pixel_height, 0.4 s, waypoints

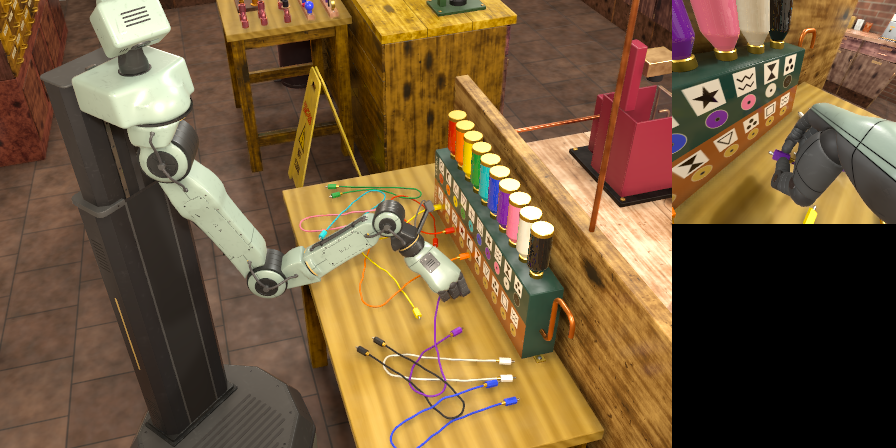R 213 1239 1328, 31 89 32, 56 11 -82, 1, tips 23 41 129, 24 69 131, 8 53 81, -14 50 72. Base. Camera 1331, -4 61 79, 100 6 0

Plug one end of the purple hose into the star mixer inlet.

R441260089498517500499t501514494i503487493m500500499r500500499 B500500500
